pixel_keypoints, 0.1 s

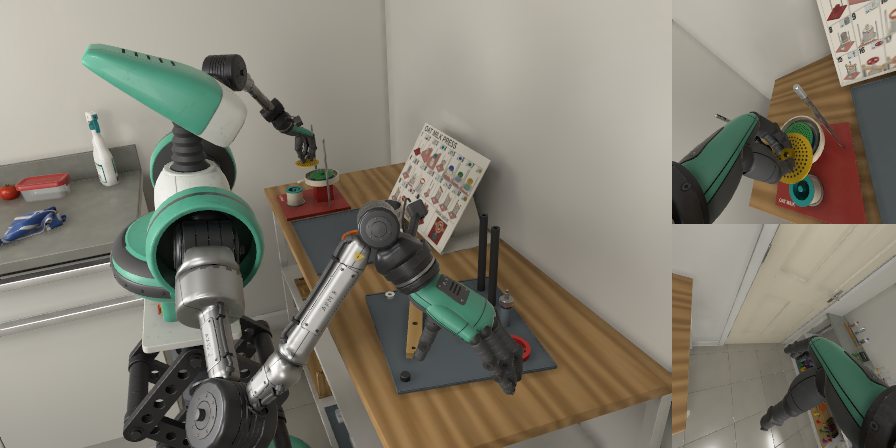R 166 179 713, 8 89 44, 91 12 -39, 96, tips 15 -12 123, 21 106 124, 4 106 125, -13 107 122, -28 104 102. L -102 -225 1894, 9 89 45, -71 38 -60, 13, tips 15 -34 124, 22 -62 125, 4 -61 125, -12 -56 122, -28 -58 109. Base. Camera 816, -8 -89 -44

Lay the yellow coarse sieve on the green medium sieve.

R629588500 L476350515477400517481398512t502483494i499510497m501506498r500500500l500500500
